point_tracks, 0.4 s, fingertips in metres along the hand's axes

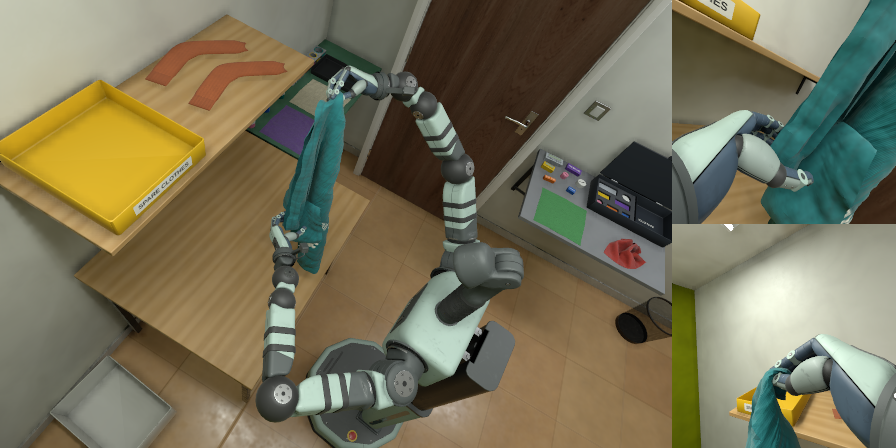R -5 -289 874, -68 69 -24, -61 -72 -34, 0, tips 12 33 105, 18 41 105, 4 41 105, -10 39 102. L -127 -6 1144, 46 -51 73, 82 55 -14, 59, tips 13 -3 105, 18 -75 106, 3 -74 105, -11 -75 102. Base. Camera 1429, 20 -51 -83
0: (367.7, 64.3, 0.903)
1: (335.5, 99.4, 0.878)
2: (330.1, 92.1, 0.871)
3 thumb: (0.012, 0.033, 0.105)
4 index: (0.018, 0.041, 0.105)
5 middle: (0.004, 0.041, 0.105)
6 ring: (-0.010, 0.039, 0.102)
10: (268.6, 243.0, 1.056)
11: (303.1, 228.3, 1.138)
12: (281.7, 213.7, 1.149)
13 thumb: (0.013, -0.003, 0.105)
14 index: (0.018, -0.075, 0.106)
15 middle: (0.003, -0.074, 0.105)
16 ring: (-0.011, -0.075, 0.102)
base: (0.000, 0.000, 0.000)

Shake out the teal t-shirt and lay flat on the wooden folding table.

0: (367.8, 64.2, 0.902)
1: (335.6, 99.3, 0.877)
2: (330.2, 92.0, 0.871)
3 thumb: (0.018, 0.069, 0.084)
4 index: (0.015, 0.020, 0.093)
5 middle: (0.004, 0.031, 0.099)
6 ring: (-0.010, 0.038, 0.102)
10: (268.6, 243.0, 1.056)
11: (301.3, 227.1, 1.139)
12: (283.4, 214.9, 1.148)
13 thumb: (0.013, -0.010, 0.105)
14 index: (0.018, -0.068, 0.106)
15 middle: (0.003, -0.066, 0.105)
16 ring: (-0.011, -0.066, 0.102)
